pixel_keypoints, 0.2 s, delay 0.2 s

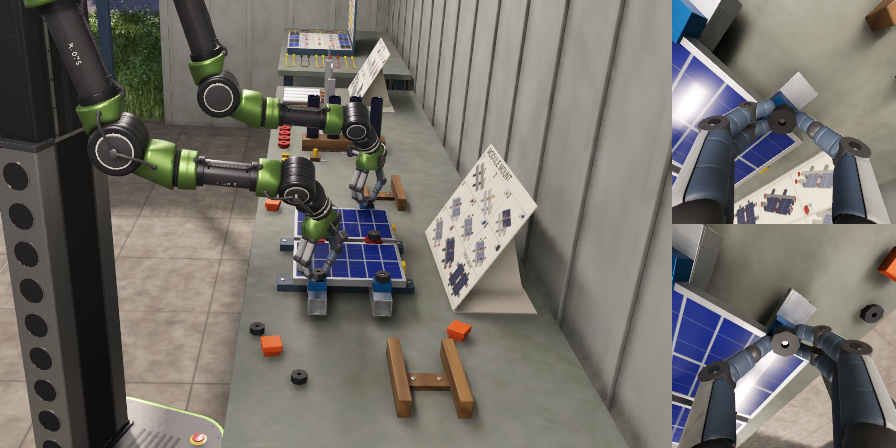R -38 102 1586, -7 91 41, -75 23 -62, 21, tips 0 -20 145, 12 19 145, -12 17 146. L 85 -69 1982, -7 91 40, 73 -23 65, 21, tips 0 20 144, 12 -18 145, -12 -19 145. Base. Camera 845, 5 -91 -41

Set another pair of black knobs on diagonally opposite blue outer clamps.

R485493498488567493477570504t500521492i500481492m500487495 L534397499536460494526461503t500480491i500515494m500516494 B500500500
